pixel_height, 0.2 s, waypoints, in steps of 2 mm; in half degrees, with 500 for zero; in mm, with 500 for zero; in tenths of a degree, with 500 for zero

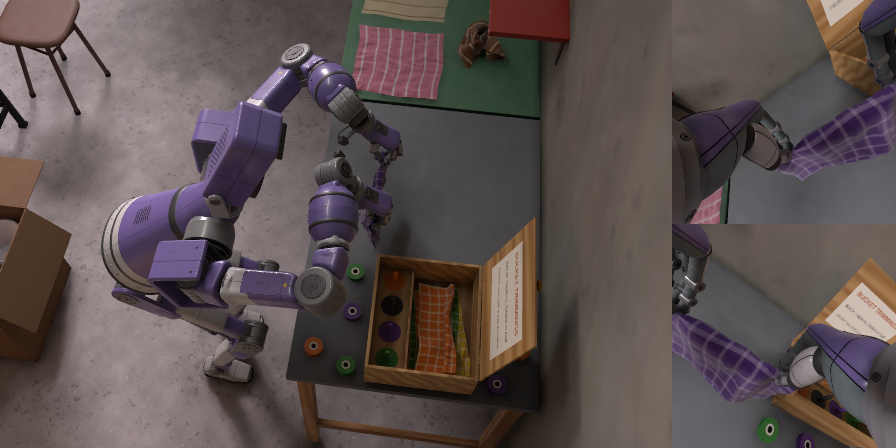R 89 1617 933, 0 100 -1, 99 0 -14, 0, tips 15 39 126, 21 52 126, 4 49 127, -13 47 122. L 114 1617 1107, -1 100 0, -99 -1 14, 0, tips 15 -41 123, 22 -53 126, 4 -58 124, -12 -52 122. Base. Camera 2583, -1 87 49, 100 1 0

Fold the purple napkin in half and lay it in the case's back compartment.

R379211500500500500500t501515495i499492497m501494497r500501500 L386154499500500500500t501492497i499509497m500499500r500500500 B500500500
